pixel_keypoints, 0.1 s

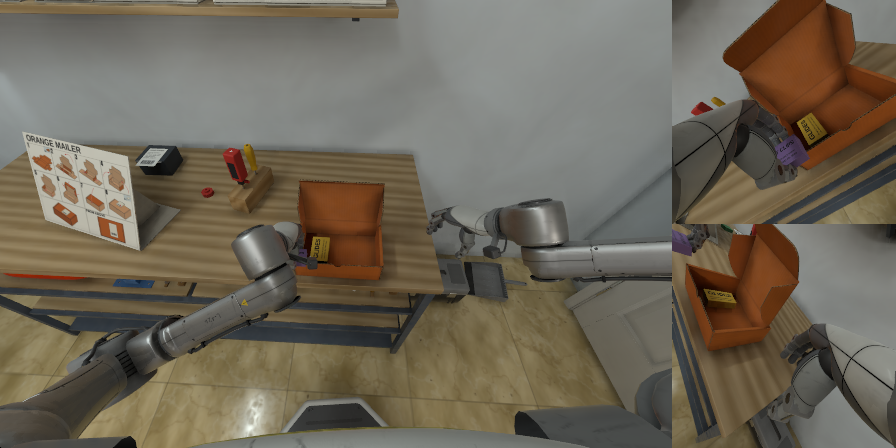R 285 46 679, -4 59 81, -52 -70 49, 74, tips 11 6 134, 25 96 136, 6 96 135, -11 97 131. L -104 81 669, 0 60 80, -7 80 -60, 34, tips 14 -24 134, 25 -74 135, 6 -74 135, -12 -74 131. Base. Head -3 50. Camera 1504, 0 -64 -77

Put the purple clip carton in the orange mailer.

R627482501622547498594505503t500500500i500500500m500501500r500500500 L474499528476550531479530517t499465488i499519495m500510497r500506498 B500500500 E499500
